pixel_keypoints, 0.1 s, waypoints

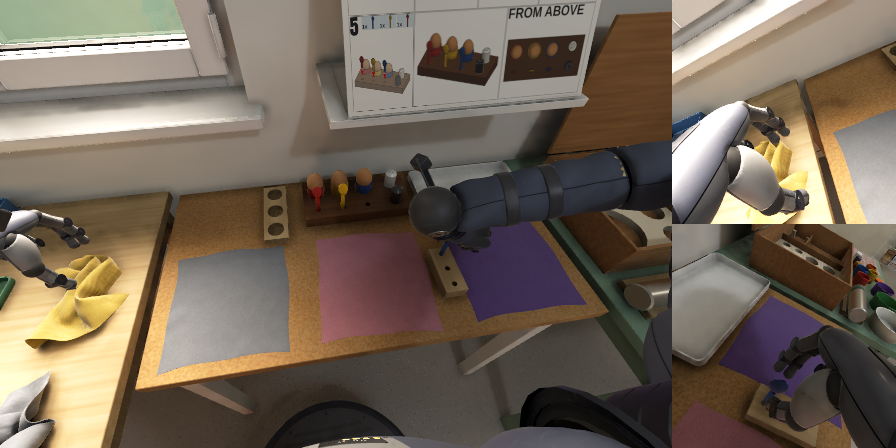R 242 25 622, 0 39 92, 98 -18 8, 29, tips 15 25 124, 24 69 125, 7 69 125, -10 40 66, -22 39 59. L -411 56 459, 16 56 81, 34 74 -58, 65, tips 15 -7 124, 24 -87 125, 6 -87 125, -10 -40 66, -21 -39 59. Base. Head -10 52. Camera 609, 0 -62 -79

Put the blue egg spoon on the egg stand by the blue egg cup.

R637481504603520503622514502t500500500i500500500m500500500r500500500l501500500 L150486499232589497241520503t500501500i500500500m500500500r500500500l500500500 E500499
